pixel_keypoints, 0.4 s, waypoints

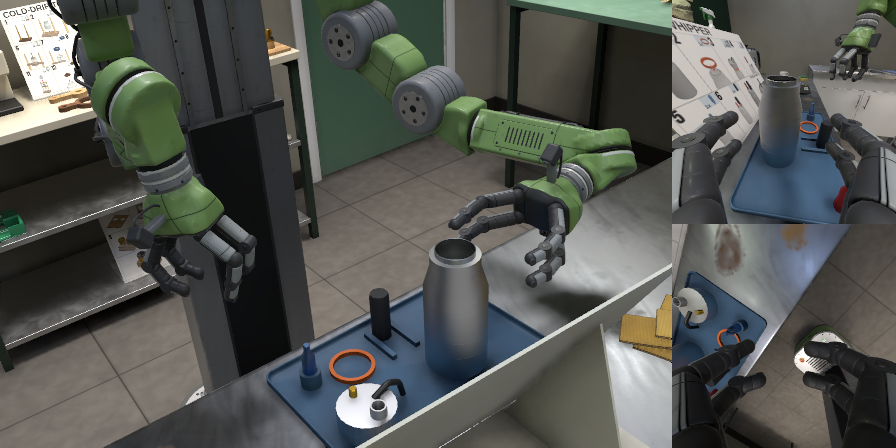R -156 80 892, 25 86 45, -91 5 42, 50, tips 18 -38 140, 18 28 131, -18 28 131, -18 -28 131. L 206 33 913, -73 52 -45, -66 -35 67, 103, tips 18 60 147, 18 -59 147, -18 -59 147, -18 59 147. Base. Camera 638, -9 -86 -50

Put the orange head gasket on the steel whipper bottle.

R401475476448591497417588488t500513491i500489500m500489500r500511500 L710525523619569524696625521t500500500i500499500m500499500r500501500 B500500500
